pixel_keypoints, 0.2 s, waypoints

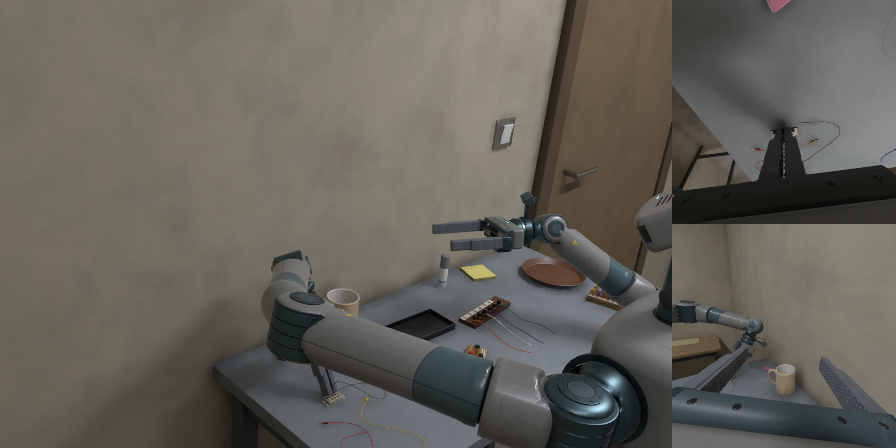R 260 30 1673, -99 7 -15, -17 -26 95, 128. L -15 342 1479, 30 95 0, 72 -23 65, 4. Camera 913, 7 -92 -39

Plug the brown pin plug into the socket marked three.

R657512500619531500599505500 L475663501495743499489748502
